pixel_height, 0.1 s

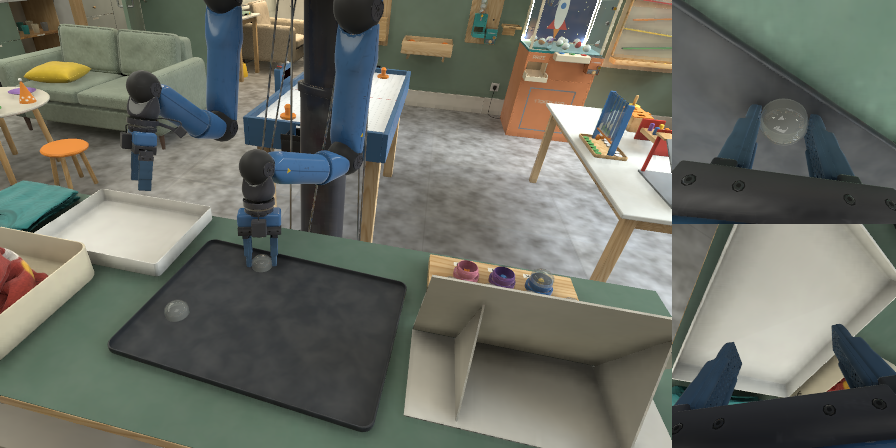R -465 491 918, -12 95 -29, 54 -18 -82, 94. L -147 604 763, 2 99 -17, 99 0 12, 47. Base. Camera 625, 2 55 84, 100 -4 0

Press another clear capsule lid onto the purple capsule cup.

R140179134 L261259021500500500488 B500500500
